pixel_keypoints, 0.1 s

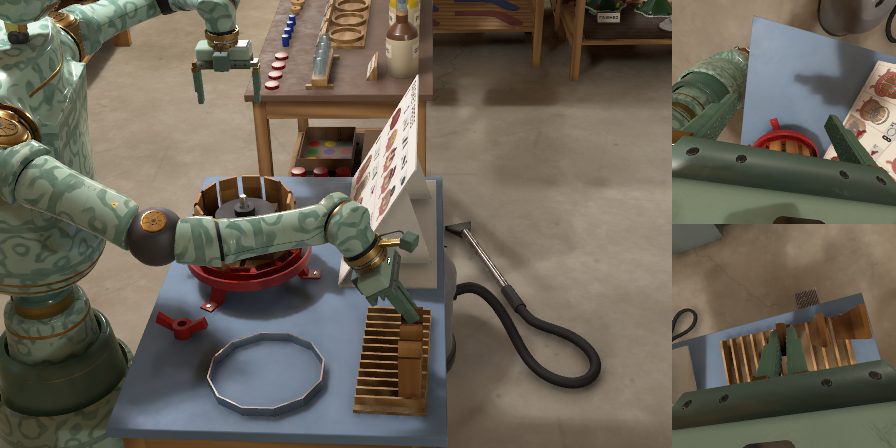R 125 148 1614, 56 73 38, -13 53 -84, 8. L -227 -270 2056, 4 84 54, 100 0 -9, 110. Base. Camera 1915, -4 -84 -53

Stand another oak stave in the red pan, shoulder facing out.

R533535492574608490573619494 L387231500423309500363310500 B500500500
